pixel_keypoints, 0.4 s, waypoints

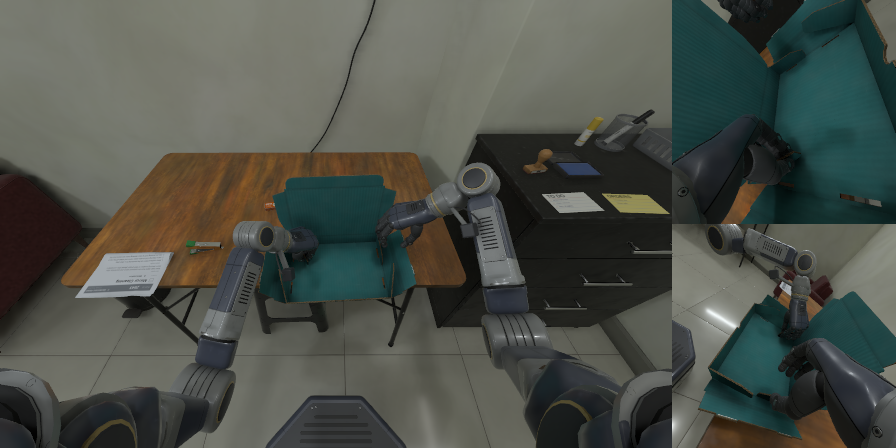R 153 49 635, -11 66 74, -99 -13 -3, 34, tips 15 23 124, 21 71 125, 4 71 125, -13 72 122, -27 74 109. L -93 100 736, -10 53 84, -84 41 -36, 0, tips 16 -39 124, 23 -51 126, 4 -51 124, -13 -51 120, -27 -49 109. Base. Head 0 48. Camera 638, 0 -67 -74

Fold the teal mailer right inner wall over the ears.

R598483502588532504566528501t500499500i500500501m500500501r500500500l500500500 L467522508466552505471548505t503473488i496519491m500504498r500502499l499501500 E499500
